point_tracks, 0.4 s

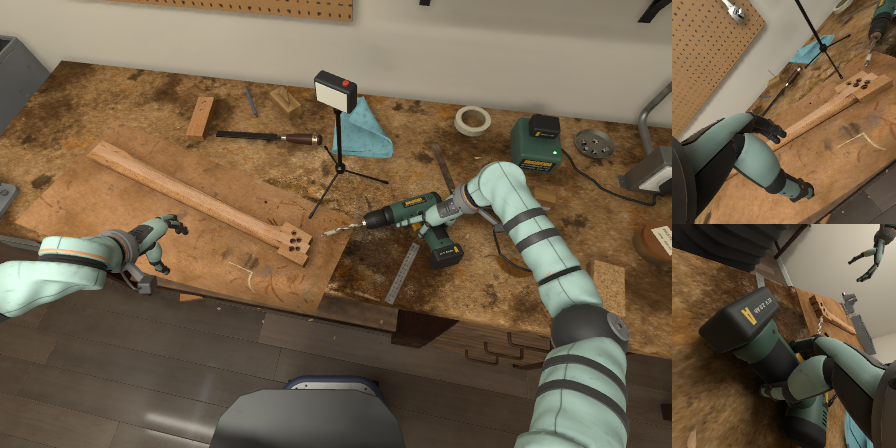R 227 7 805, 6 31 95, -98 20 0, 60, tips 20 21 107, 29 68 106, -7 119 95. L -307 49 648, 4 45 89, -18 88 -44, 69, tips 13 1 104, 18 -80 106, 3 -80 105. Base. Camera 750, -4 -45 -89
0: (443.3, 208.1, 0.692)
1: (447.8, 222.6, 0.805)
2: (414.7, 229.4, 0.805)
3: (0.020, 0.021, 0.107)
4: (0.029, 0.068, 0.106)
5: (-0.007, 0.119, 0.095)
10: (137.2, 219.6, 0.541)
11: (163.3, 270.8, 0.628)
12: (181.5, 227.8, 0.667)
13: (0.013, 0.001, 0.104)
14: (0.018, -0.080, 0.106)
15: (0.003, -0.080, 0.105)
base: (0.000, 0.000, 0.000)

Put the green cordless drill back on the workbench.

0: (443.5, 208.1, 0.692)
1: (447.5, 223.0, 0.806)
2: (414.6, 229.6, 0.805)
3: (0.020, 0.020, 0.107)
4: (0.030, 0.069, 0.106)
5: (-0.007, 0.118, 0.096)
10: (136.9, 219.7, 0.540)
11: (163.1, 270.8, 0.628)
12: (181.2, 227.9, 0.667)
13: (0.013, 0.002, 0.104)
14: (0.018, -0.080, 0.105)
15: (0.004, -0.081, 0.105)
